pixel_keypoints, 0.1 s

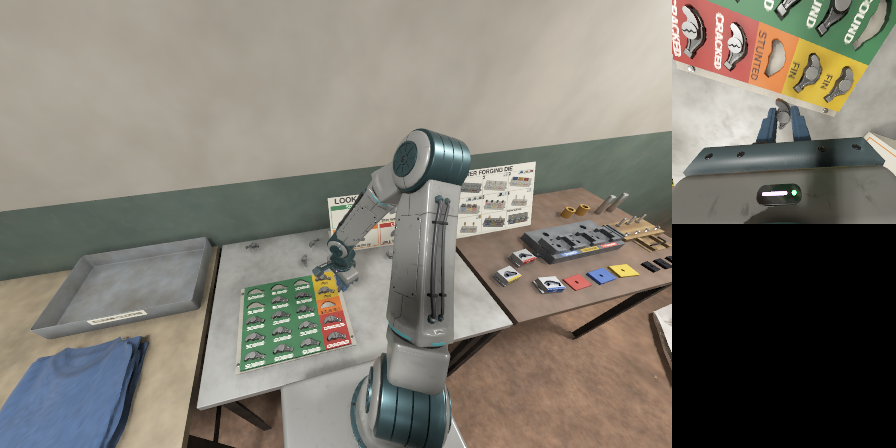R 21 215 827, 1 73 68, -59 -54 59, 19. Base. Camera 787, 0 -73 -68

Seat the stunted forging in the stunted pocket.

R496568477498602485496596473 B500500500
